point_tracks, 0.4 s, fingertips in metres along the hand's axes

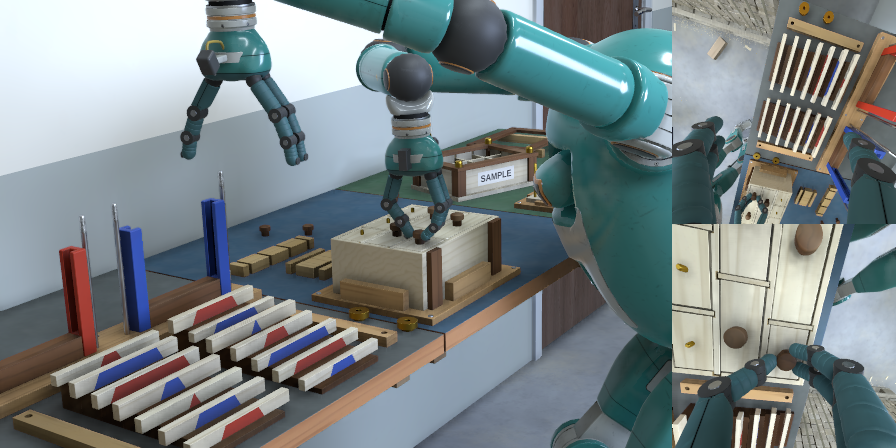R 127 7 1704, 8 97 25, 91 3 -42, 14, tips 0 -16 145, 12 14 147, -12 16 147. L -116 -92 1353, 5 96 27, -92 -6 39, 126, tips 0 75 145, 12 -74 147, -12 -74 147. Base. Camera 598, -5 -96 -27
0: (412.2, 151.5, 1.674)
1: (407.0, 227.4, 1.711)
2: (427.6, 228.1, 1.697)
3 thumb: (0.000, -0.016, 0.145)
4 index: (0.012, 0.014, 0.147)
5 middle: (-0.012, 0.016, 0.147)
10: (233.0, 50.2, 1.321)
11: (188.8, 146.6, 1.382)
12: (294.3, 150.3, 1.325)
13 thumb: (0.000, 0.075, 0.145)
14 index: (0.012, -0.074, 0.147)
15 middle: (-0.012, -0.074, 0.147)
base: (0.000, 0.000, 0.000)

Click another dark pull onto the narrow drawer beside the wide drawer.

0: (412.1, 141.9, 1.670)
1: (397.5, 217.9, 1.714)
2: (437.0, 219.0, 1.686)
3 thumb: (0.000, -0.031, 0.145)
4 index: (0.012, 0.032, 0.147)
5 middle: (-0.012, 0.031, 0.147)
10: (232.9, 50.0, 1.321)
11: (188.8, 146.4, 1.382)
12: (294.3, 150.2, 1.325)
